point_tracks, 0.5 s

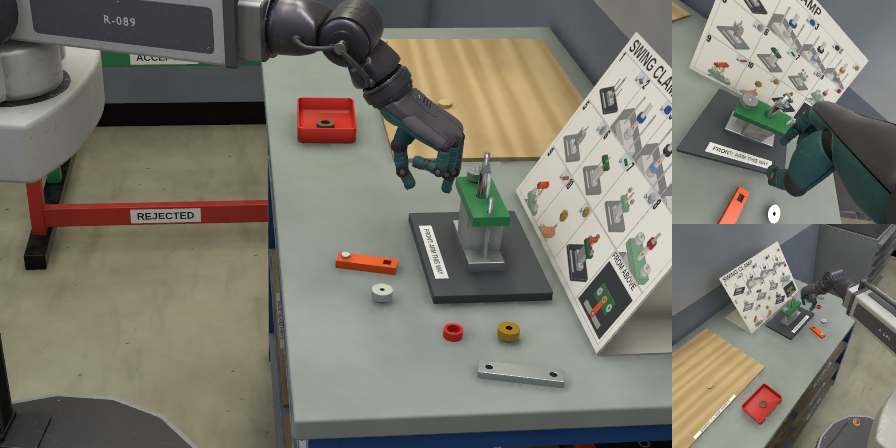R 124 -56 1425, -3 87 50, 98 12 -14, 17, tips 15 21 121, 16 70 123, 6 36 86, -9 31 78, -18 32 70. Camera 1661, 3 -86 -50
0: (436.3, 97.1, 1.365)
1: (415.2, 179.4, 1.428)
2: (442.8, 182.6, 1.422)
3: (0.015, 0.021, 0.121)
4: (0.016, 0.070, 0.123)
5: (0.006, 0.036, 0.086)
6: (-0.009, 0.031, 0.078)
7: (-0.018, 0.032, 0.070)

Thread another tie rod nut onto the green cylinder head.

0: (398.4, 150.9, 1.330)
1: (379.8, 238.1, 1.381)
2: (406.2, 230.8, 1.399)
3: (0.015, 0.020, 0.122)
4: (0.015, 0.075, 0.123)
5: (0.006, 0.037, 0.087)
6: (-0.010, 0.032, 0.078)
7: (-0.018, 0.033, 0.071)
